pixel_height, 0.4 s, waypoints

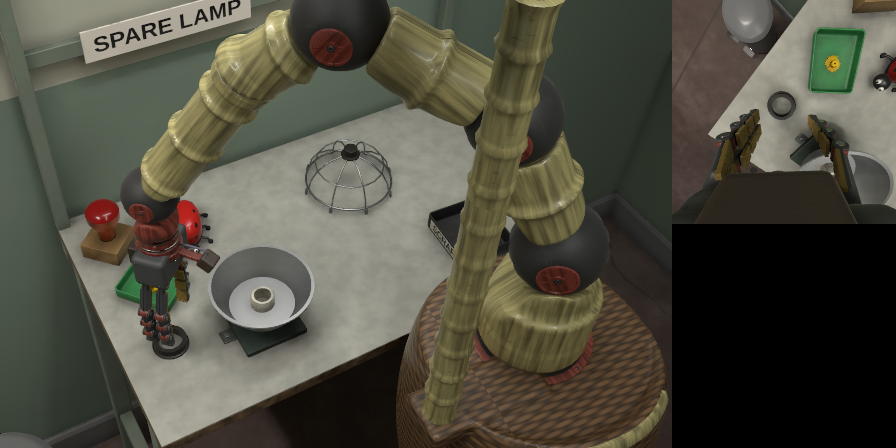R -221 1156 857, 1 100 0, 28 0 96, 77. Camera 1241, 3 74 68, 100 -4 0

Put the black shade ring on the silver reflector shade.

R171314080500500500500
